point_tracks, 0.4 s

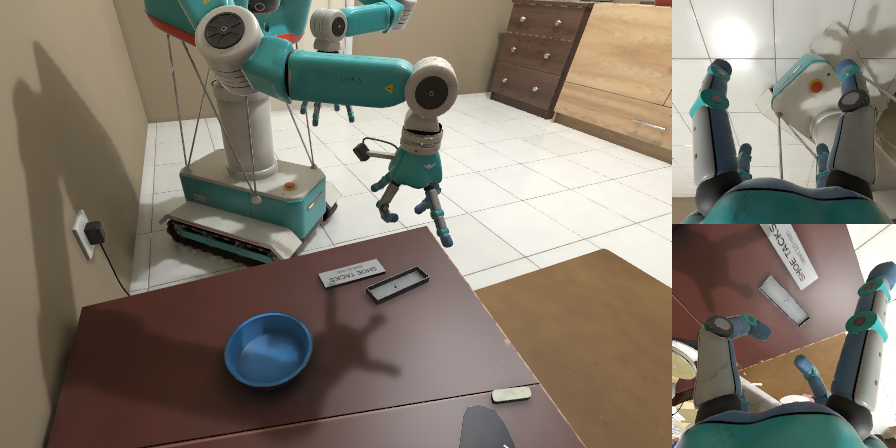R 121 -12 591, -4 82 58, 86 -26 43, 39, tips 0 -27 111, 94 0 111, 0 26 111, -94 0 111. L -25 -302 948, -3 82 57, -39 52 -76, 126, tips 0 73 123, 73 0 123, 0 -73 123, -73 0 123. Camera 496, 2 -82 -57
0: (417.7, 150.2, 0.522)
1: (391.6, 220.3, 0.578)
2: (418.3, 211.5, 0.604)
3: (0.000, -0.027, 0.111)
4: (0.094, 0.000, 0.111)
5: (0.000, 0.026, 0.111)
6: (-0.094, 0.000, 0.111)
10: (326.7, 66.4, 0.879)
11: (314.4, 121.1, 0.892)
12: (336.0, 106.6, 1.004)
13: (0.000, 0.073, 0.123)
14: (0.073, 0.000, 0.123)
15: (0.000, -0.073, 0.123)
16: (-0.073, 0.000, 0.123)

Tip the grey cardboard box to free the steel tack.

0: (413.6, 172.7, 0.543)
1: (388.9, 238.2, 0.600)
2: (414.7, 228.9, 0.625)
3: (0.000, -0.027, 0.112)
4: (0.096, 0.000, 0.109)
6: (-0.096, 0.000, 0.109)
10: (327.1, 82.0, 0.901)
11: (314.7, 135.1, 0.914)
12: (335.9, 119.6, 1.026)
